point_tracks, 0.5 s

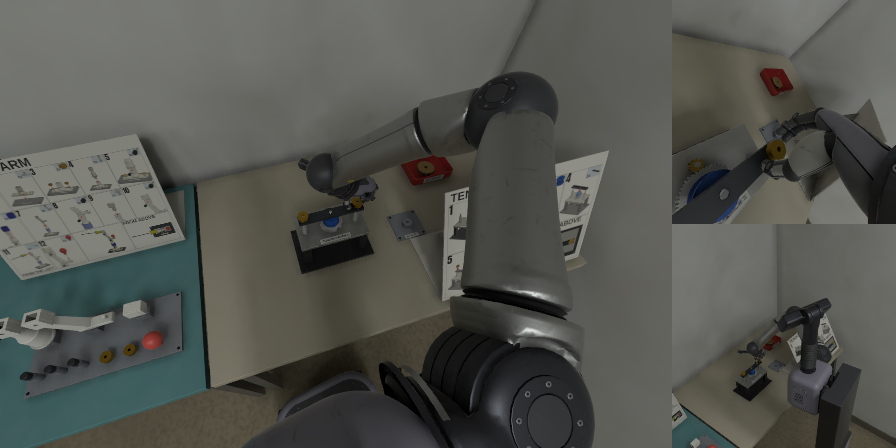R 53 -56 715, 0 52 85, 82 -49 30, 39, tips 13 14 105, 20 65 105, 6 65 105, -9 34 55. Base. Head -24 57. Camera 742, 0 -54 -84
0: (360.3, 166.1, 0.613)
1: (346.9, 205.7, 0.707)
2: (366.0, 194.5, 0.724)
3: (0.013, 0.014, 0.105)
4: (0.020, 0.065, 0.105)
5: (0.006, 0.065, 0.105)
6: (-0.009, 0.034, 0.055)
base: (0.000, 0.000, 0.000)
head: (-0.419, 1.002)

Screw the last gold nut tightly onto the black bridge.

0: (360.2, 166.1, 0.614)
1: (357.0, 210.6, 0.699)
2: (355.6, 191.3, 0.731)
head: (-0.419, 0.999)
